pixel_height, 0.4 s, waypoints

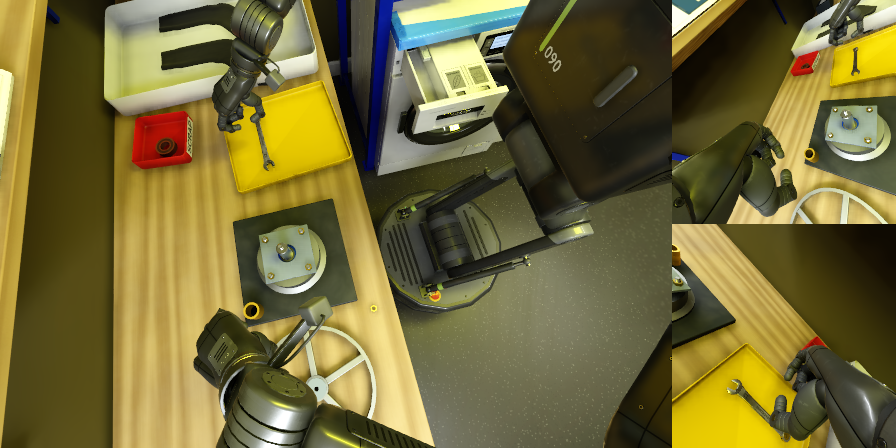R -241 598 440, 3 100 1, -88 3 -47, 12, tips 18 27 106, 18 66 108, 7 43 74, -10 40 66, -22 39 60. L -157 498 -13, 0 100 0, 85 0 -53, 8, tips 17 -30 106, 18 -63 108, 6 -43 74, -10 -40 66, -21 -39 59. Base. Camera 710, -5 95 31, 100 6 0

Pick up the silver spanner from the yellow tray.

R248110080501520497500t500500500i500500500m500500499r500500500l501500500 L252333213500500500499t500500500i500500499m499500500r500500500l500500499 B500500500
